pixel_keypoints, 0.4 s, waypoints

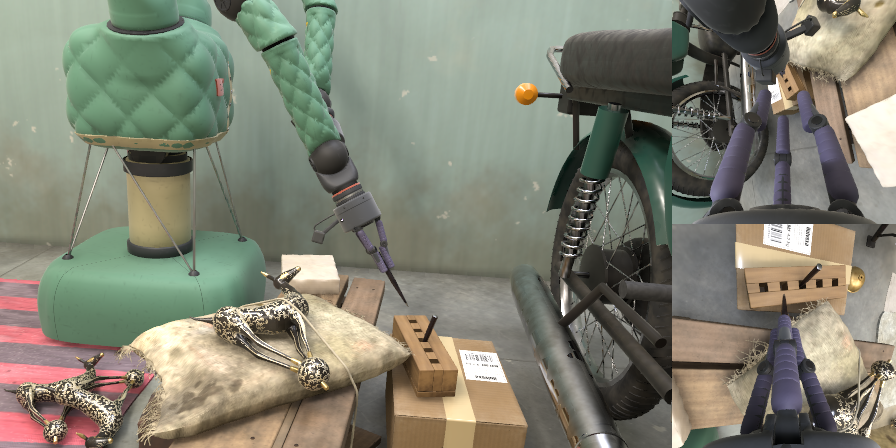R 97 82 1119, 46 89 0, 48 -25 -84, 9. L 1 -113 1243, 22 76 -61, -94 33 7, 33. Camera 706, 5 -96 -27

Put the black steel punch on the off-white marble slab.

R542459460562547461568545467 L488369500
